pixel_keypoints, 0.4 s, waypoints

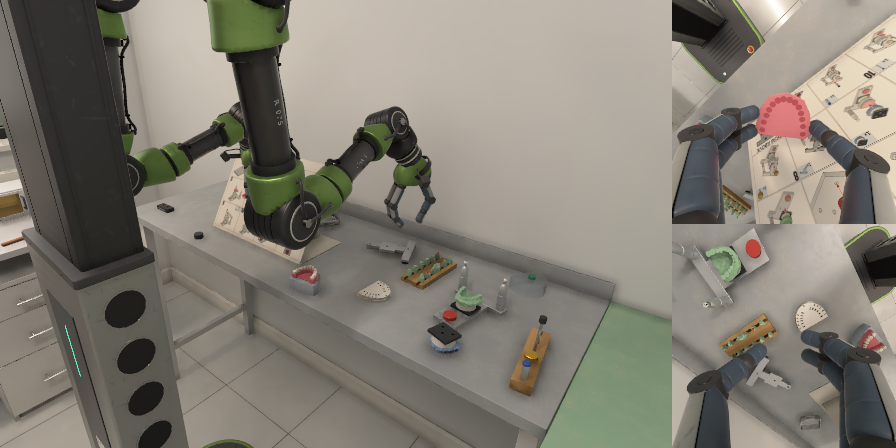R 176 -15 1060, 0 91 40, -96 12 -27, 37, tips 0 -27 145, 12 26 147, -12 26 147. L -239 -89 1286, -1 92 39, -9 -39 92, 53, tips 0 36 145, 12 -34 146, -12 -36 147. Base. Camera 639, 0 -91 -41

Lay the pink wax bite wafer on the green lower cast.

R575418499583487501559491499t500500500i500500500m500500500 L415393500418448495417458505t500495500i500505499m500505500 B506413366
